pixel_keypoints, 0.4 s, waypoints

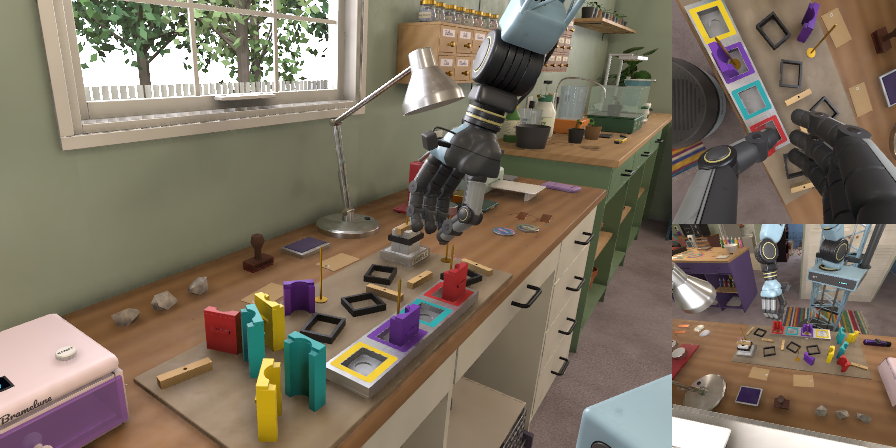R 176 4 817, -30 89 33, -40 -43 81, 14, tips 0 -20 176, 30 17 178, 0 17 178, -30 17 178. Camera 415, 1 -95 -32

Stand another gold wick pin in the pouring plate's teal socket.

R636384607614477610607464614t500500500i500500500m500500500r500500500
